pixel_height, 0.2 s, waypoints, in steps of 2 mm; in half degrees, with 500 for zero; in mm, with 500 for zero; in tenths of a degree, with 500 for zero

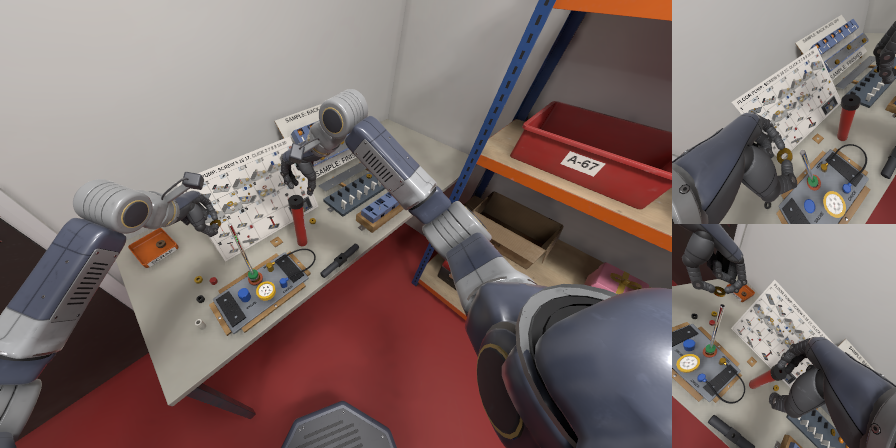R -87 400 492, 0 100 0, -82 0 58, 39, tips 15 20 125, 24 74 125, 6 73 125, -10 40 66, -21 39 60. L -288 446 403, 32 94 12, 35 0 -94, 10, tips 18 -29 107, 18 -63 109, 6 -45 65, -10 -42 58, -22 -41 52. Base. Camera 1499, 0 74 67, 100 0 0

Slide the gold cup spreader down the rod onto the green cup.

R300186549500500500501t500500500i500500500m500500501r500500500l500500500 L222223525500500500490t499497498i501506497m500500500r500500499l500500500 B500500500
